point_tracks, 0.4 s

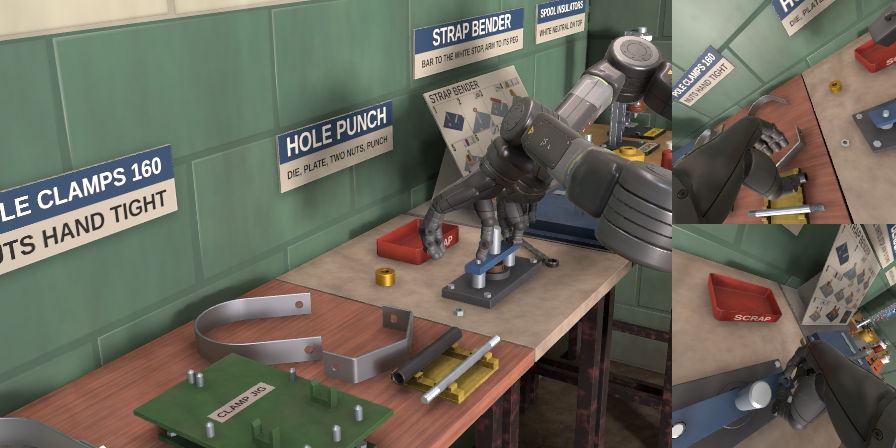R 323 36 1533, 4 94 33, -10 -32 94, 6, tips 18 32 106, 18 62 108, 6 44 74, -10 40 66, -21 39 59. L 189 39 1249, 4 94 33, 92 9 -37, 46, tips 15 -16 125, 21 -77 126, 4 -78 125, -13 -78 122, -27 -80 109. Base. Camera 606, -4 -94 -33
0: (510.6, 180.5, 1.493)
1: (511.0, 244.9, 1.520)
2: (506.8, 240.0, 1.545)
3: (0.018, 0.032, 0.106)
4: (0.018, 0.062, 0.108)
5: (0.006, 0.044, 0.074)
6: (-0.010, 0.040, 0.066)
7: (-0.021, 0.039, 0.059)
10: (460.6, 172.4, 1.210)
11: (481.4, 251.1, 1.237)
12: (438.5, 246.6, 1.261)
13: (0.015, -0.016, 0.125)
14: (0.021, -0.077, 0.126)
15: (0.004, -0.078, 0.125)
16: (-0.013, -0.078, 0.122)
17: (-0.027, -0.080, 0.109)
base: (0.000, 0.000, 0.000)

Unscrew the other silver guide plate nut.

0: (509.3, 179.9, 1.495)
1: (512.8, 242.6, 1.530)
2: (502.4, 241.0, 1.539)
3: (0.019, 0.041, 0.101)
4: (0.020, 0.050, 0.102)
5: (0.007, 0.044, 0.069)
6: (-0.010, 0.040, 0.061)
7: (-0.021, 0.039, 0.056)
10: (460.7, 172.2, 1.211)
11: (481.4, 250.8, 1.238)
12: (438.6, 246.4, 1.262)
14: (0.021, -0.078, 0.126)
16: (-0.013, -0.079, 0.122)
17: (-0.027, -0.081, 0.109)
